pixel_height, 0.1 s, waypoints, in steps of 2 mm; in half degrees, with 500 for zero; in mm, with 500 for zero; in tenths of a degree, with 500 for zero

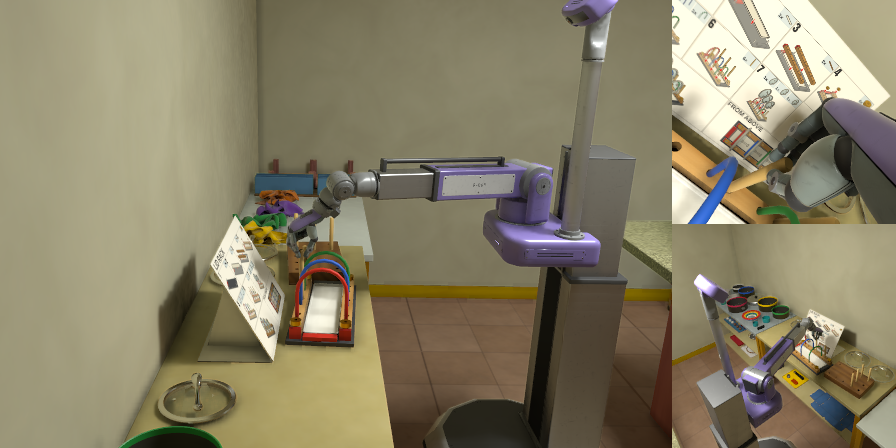R -86 630 1756, 1 100 4, -100 2 -2, 6, tips 15 36 121, 23 57 121, 6 58 122, -7 29 64, -17 31 56. Base. Camera 1659, 1 29 96, 100 -2 0

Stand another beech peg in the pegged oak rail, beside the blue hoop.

R301250518499500500501t501499500i500501500m500501500r500500500l501500501 B500500500
